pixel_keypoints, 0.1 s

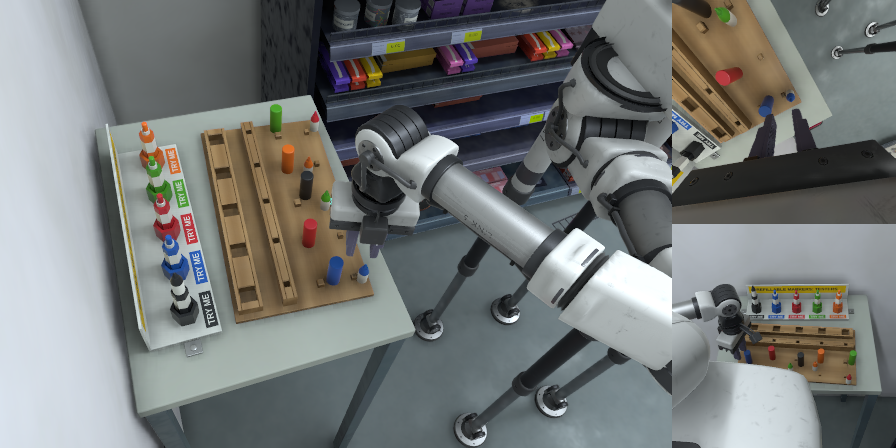R 39 34 793, -11 57 82, 99 8 7, 24. Base. Camera 776, 11 -56 -82

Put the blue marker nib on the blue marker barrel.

R544474531516544527545544529 B500500500
